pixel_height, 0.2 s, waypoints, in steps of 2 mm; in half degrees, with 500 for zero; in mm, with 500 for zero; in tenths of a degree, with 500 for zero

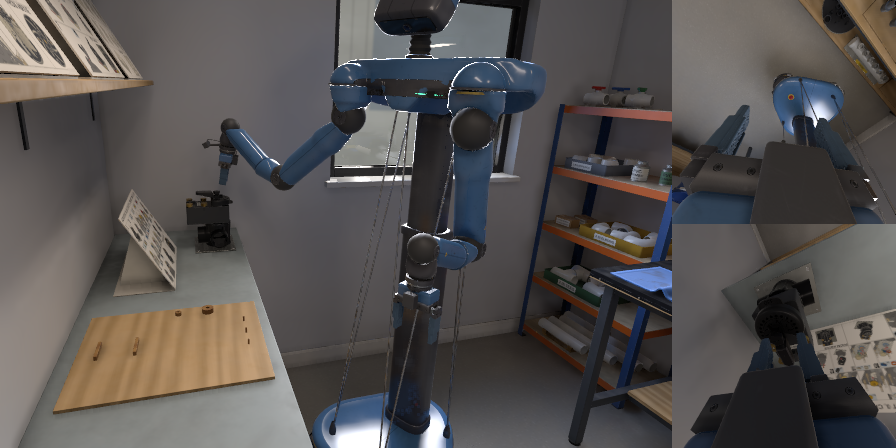R -454 387 1795, -19 97 13, 10 15 -98, 36. L 225 587 992, 0 100 0, -74 0 68, 94. Base. Camera 1541, 1 30 95, 100 -4 0

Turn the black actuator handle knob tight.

R228178582509502515500 L414329477 B500500500
